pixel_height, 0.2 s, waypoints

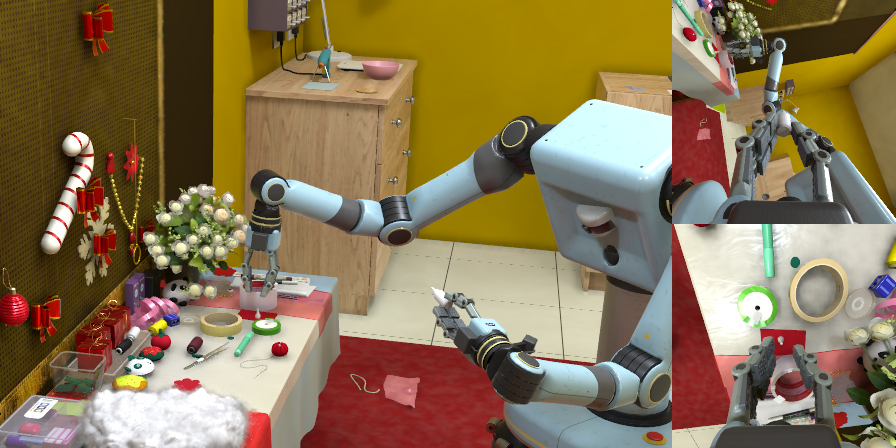R -139 812 2104, -9 100 -3, -98 -9 17, 24. L 228 678 1717, -41 -19 89, 26 -96 -8, 19. Camera 883, 1 30 95, 100 -4 0

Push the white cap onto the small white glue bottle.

R256293061501500500500 L447303206500500500481
